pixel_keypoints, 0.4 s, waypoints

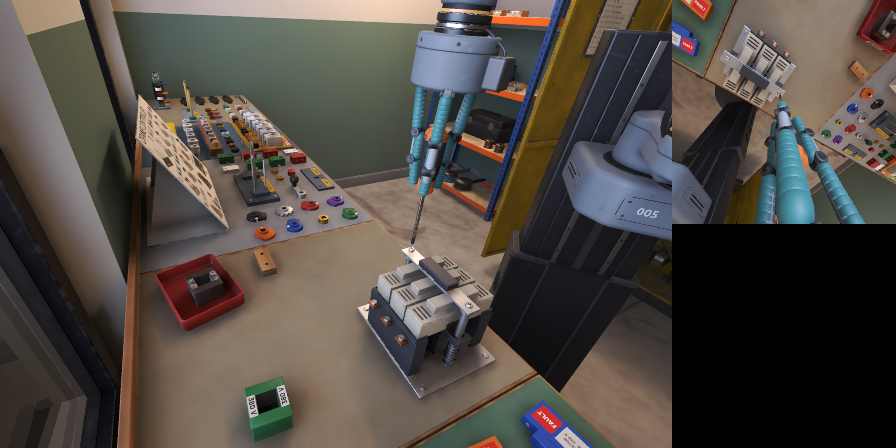R 140 -68 513, -7 84 54, -97 8 -24, 28. Base. Camera 1345, 4 -84 -54

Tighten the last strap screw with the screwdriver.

R608316498600434496577435500 B500500500
